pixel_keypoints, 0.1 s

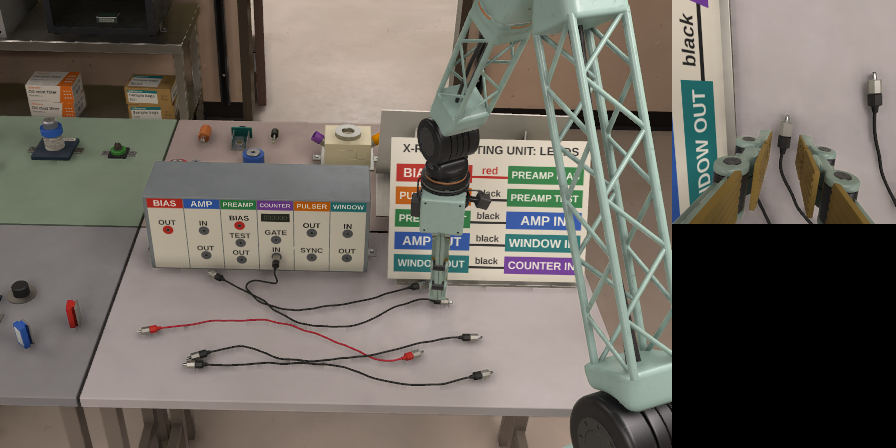R 209 120 1608, 2 82 58, -18 57 -80, 28. Camera 1087, 2 -81 -58

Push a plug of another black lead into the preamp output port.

R603516500602576500600598500
